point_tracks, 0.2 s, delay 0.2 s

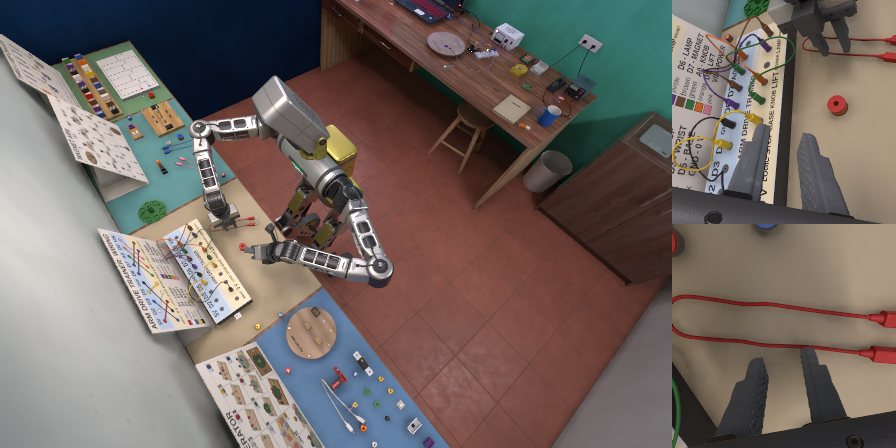R -455 10 1328, -4 47 88, 85 -44 28, 28. L -312 93 1132, -79 0 61, 61 -5 79, 24. Base. Camera 1245, 8 -46 -88
0: (221.4, 211.4, 1.222)
1: (224.0, 227.9, 1.321)
2: (234.5, 222.9, 1.335)
10: (271.9, 250.3, 1.059)
11: (254.9, 247.8, 1.149)
12: (245.1, 249.2, 1.115)
base: (0.000, 0.000, 0.000)

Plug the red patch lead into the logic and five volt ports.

0: (220.9, 210.2, 1.226)
1: (228.8, 221.6, 1.339)
2: (239.3, 221.2, 1.333)
10: (276.2, 246.5, 1.051)
11: (258.1, 238.8, 1.138)
12: (249.8, 246.3, 1.111)
